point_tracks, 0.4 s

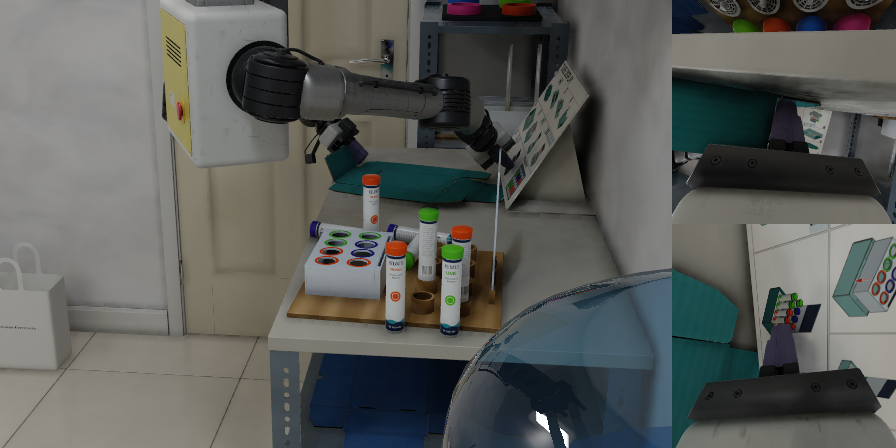R 403 -148 2209, 60 45 66, 72 -66 -22, 0. L 61 -171 2363, 71 70 -12, 45 -31 84, 0. Base. Camera 1528, 0 -94 -34
0: (479.8, 134.7, 2.129)
1: (501.9, 163.3, 2.211)
2: (508.4, 157.6, 2.206)
10: (325.8, 122.9, 2.378)
11: (360.9, 154.4, 2.372)
12: (357.5, 156.3, 2.355)
base: (0.000, 0.000, 0.000)

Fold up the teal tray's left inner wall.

0: (487.2, 137.0, 2.125)
1: (509.3, 166.1, 2.206)
2: (517.3, 158.9, 2.200)
10: (326.0, 123.5, 2.373)
11: (361.4, 154.7, 2.367)
12: (358.1, 156.6, 2.350)
